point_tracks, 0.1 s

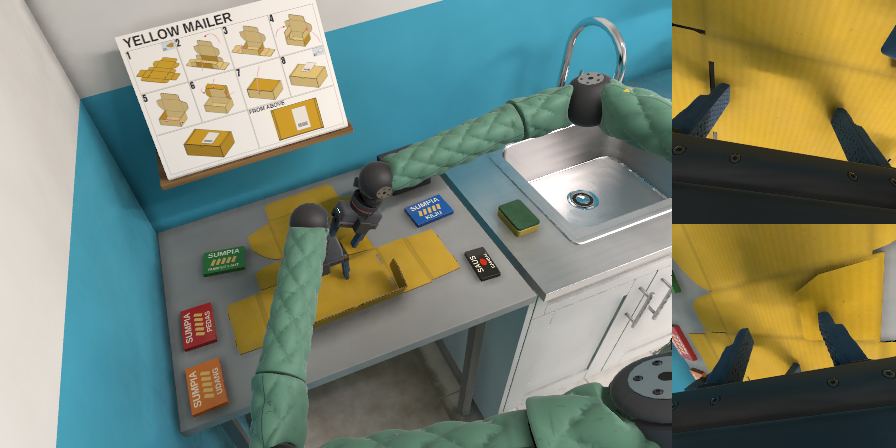R 13 45 1235, -39 69 61, 87 6 49, 70. L -32 141 1188, 11 69 72, 94 -32 15, 109. Base. Camera 956, -12 -69 -71
0: (360.4, 207.0, 1.162)
1: (324.7, 239.9, 1.212)
2: (355.4, 241.4, 1.257)
10: (315.0, 249.0, 1.102)
11: (346.7, 272.1, 1.198)
12: (297.0, 289.8, 1.179)
base: (0.000, 0.000, 0.000)

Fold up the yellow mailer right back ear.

0: (359.5, 200.9, 1.150)
1: (326.5, 235.5, 1.207)
2: (358.2, 235.0, 1.247)
10: (317.3, 251.7, 1.110)
11: (347.6, 275.7, 1.206)
12: (297.5, 292.1, 1.184)
